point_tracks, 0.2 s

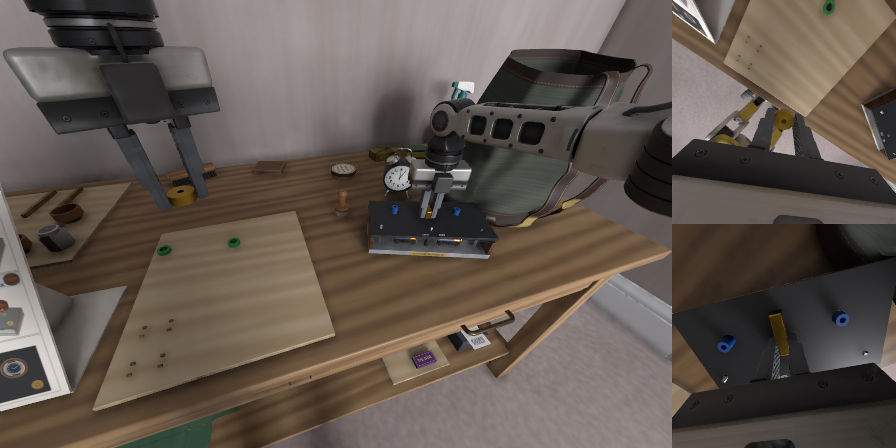R 216 -29 562, 2 78 62, 100 3 -7, 14. L -164 -35 250, -1 79 61, 77 -39 51, 26. Base. Head 0 38. Camera 1177, 0 -79 -61
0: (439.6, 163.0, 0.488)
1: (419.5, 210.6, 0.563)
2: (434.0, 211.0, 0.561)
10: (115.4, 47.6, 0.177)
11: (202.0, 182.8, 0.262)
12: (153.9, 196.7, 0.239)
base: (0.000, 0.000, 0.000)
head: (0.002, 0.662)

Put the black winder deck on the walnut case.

0: (439.9, 165.1, 0.491)
1: (422.1, 212.5, 0.565)
2: (430.9, 212.9, 0.564)
10: (116.5, 47.3, 0.177)
11: (190.0, 186.0, 0.256)
12: (168.9, 192.1, 0.246)
head: (0.004, 0.662)
